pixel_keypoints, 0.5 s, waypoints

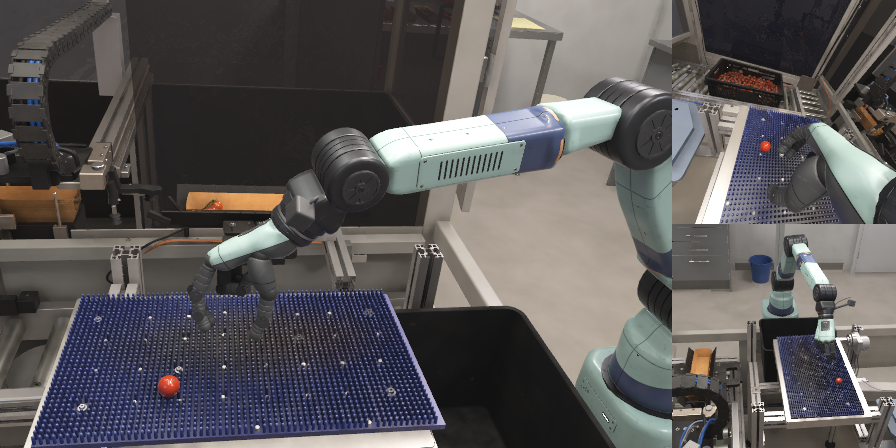R -127 121 720, -14 97 22, -97 -17 15, 46, tips 15 16 124, 24 77 125, 6 78 125, -10 40 66, -21 39 60. Camera 1516, 9 -86 -50

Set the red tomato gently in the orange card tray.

R344533490362686489308667490t500500500i500500500m500500500r500500500l500500500
